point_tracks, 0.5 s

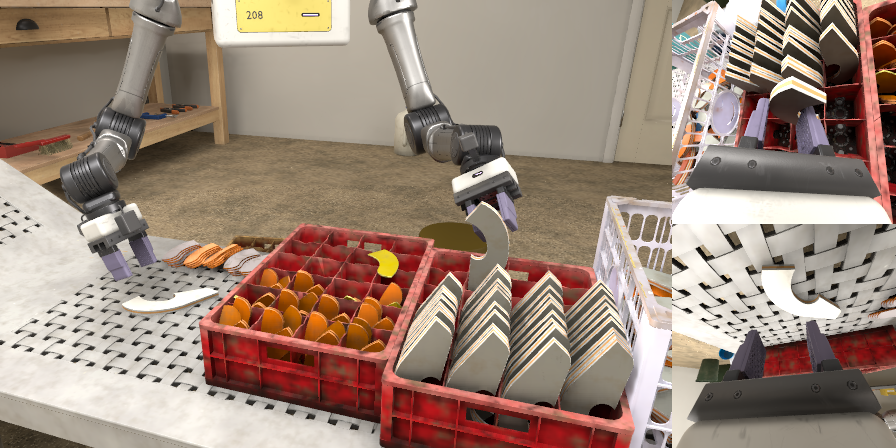R -367 75 977, 39 91 18, 41 -34 84, 52. L 248 2 839, 2 81 -59, -80 37 47, 36. Base. Camera 825, 0 -93 -37
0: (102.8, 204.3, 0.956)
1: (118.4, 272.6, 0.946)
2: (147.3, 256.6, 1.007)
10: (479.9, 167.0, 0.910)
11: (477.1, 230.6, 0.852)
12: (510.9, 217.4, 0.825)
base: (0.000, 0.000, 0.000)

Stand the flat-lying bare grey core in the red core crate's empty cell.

0: (103.3, 204.3, 0.956)
1: (118.9, 272.7, 0.946)
2: (147.7, 256.6, 1.007)
10: (477.2, 200.5, 0.932)
11: (484.6, 261.0, 0.866)
12: (496.3, 256.8, 0.857)
base: (0.000, 0.000, 0.001)
